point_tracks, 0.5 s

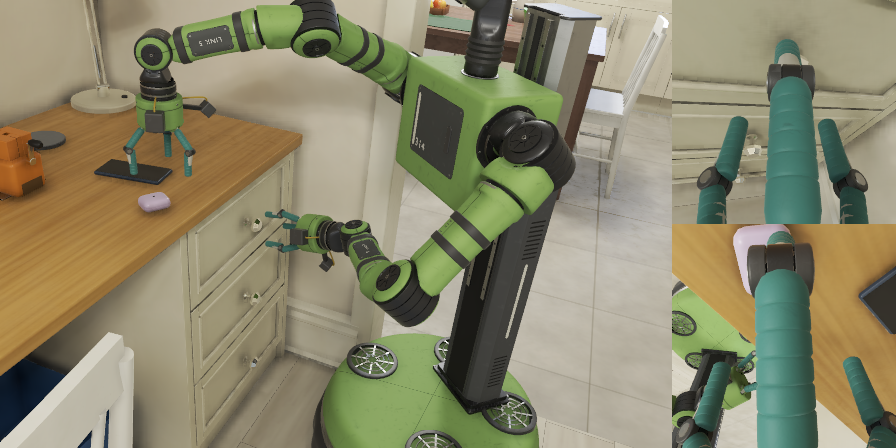R -335 -108 1186, -8 87 49, -90 -27 34, 102. L -138 10 1397, -79 -9 60, 31 -92 26, 64. Camera 1347, 8 -87 -49
0: (158.9, 108.3, 1.127)
1: (188.6, 175.2, 1.166)
2: (137.9, 160.1, 1.207)
10: (315.2, 232.7, 1.325)
11: (280.8, 210.6, 1.408)
12: (268.6, 244.2, 1.386)

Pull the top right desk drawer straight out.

0: (152.0, 113.3, 1.111)
1: (183.3, 180.5, 1.152)
2: (130.2, 166.0, 1.188)
10: (316.5, 238.2, 1.339)
11: (283.1, 212.7, 1.419)
12: (269.0, 245.5, 1.399)
